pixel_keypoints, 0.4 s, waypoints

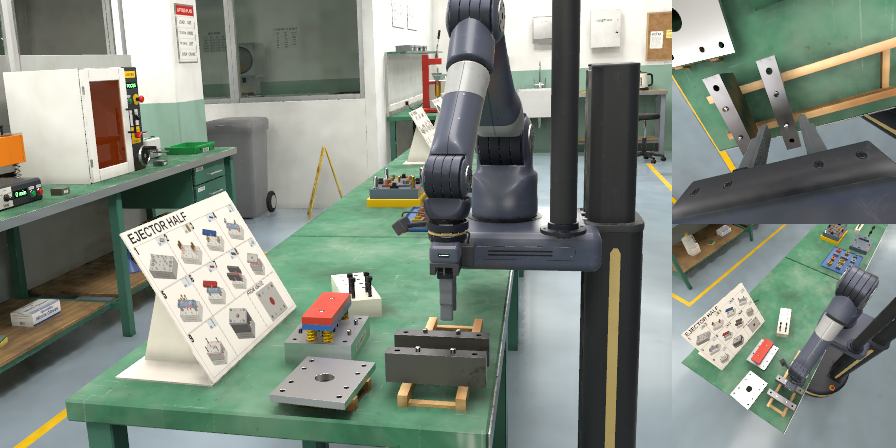R 190 142 1286, 4 98 21, 25 -21 95, 42. Base. Camera 531, -5 -98 -21

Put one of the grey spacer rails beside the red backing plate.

R604553508 B500500500
